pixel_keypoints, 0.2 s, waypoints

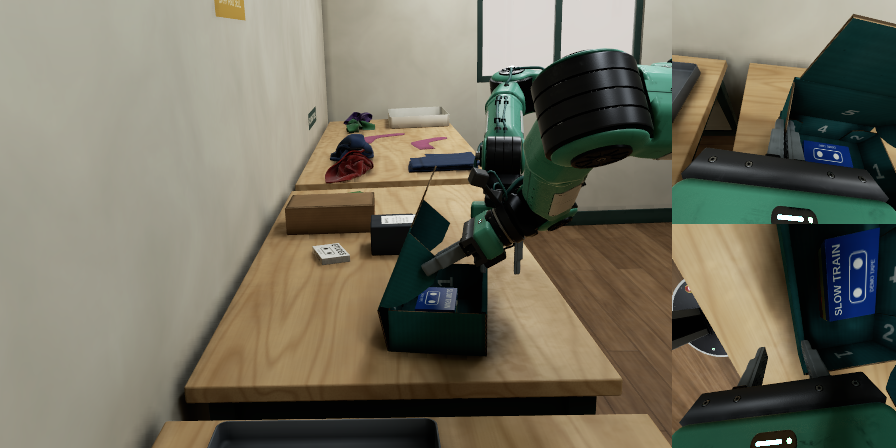R 309 80 1258, 2 98 19, -97 -3 23, 50. L 155 69 1088, -80 50 33, 22 -27 94, 3. Base. Camera 1316, -5 -96 -26

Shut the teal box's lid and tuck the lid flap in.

R663474502682568501641567502 L667517500603569499602575503 B500500500
